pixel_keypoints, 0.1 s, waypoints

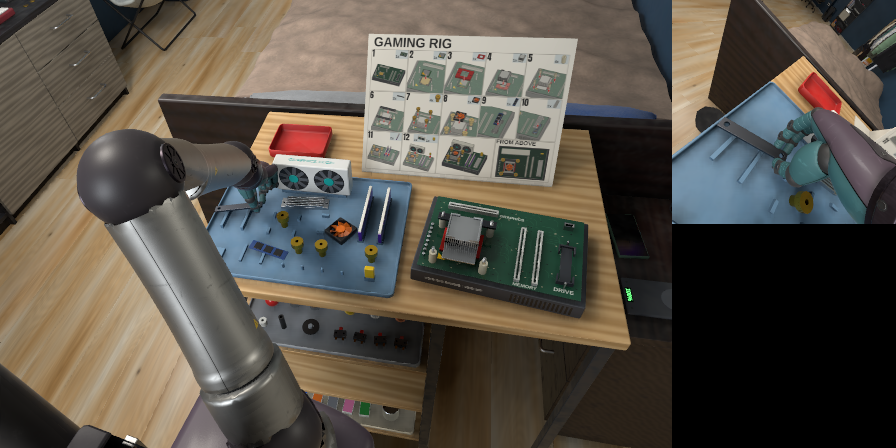R -170 -46 1068, 8 68 73, 3 -74 68, 11, tips 15 34 124, 24 60 125, 6 60 125, -10 42 56, -22 42 51. Base. Camera 774, -8 -68 -73

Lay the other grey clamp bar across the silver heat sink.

R410404499421472503422462496t502518494i498492497m499492496r500502499l500500500 B500500500
